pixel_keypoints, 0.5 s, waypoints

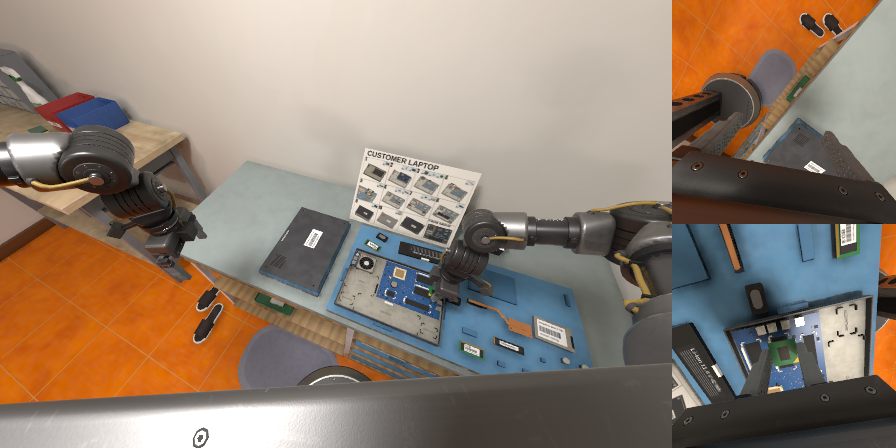R 312 210 698, 0 62 78, -38 72 -58, 35. L -363 77 571, 0 62 78, -5 -78 62, 110. Base. Camera 1582, 0 -62 -78

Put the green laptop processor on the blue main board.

R582541572572560558570578568 L330500499 B500500500
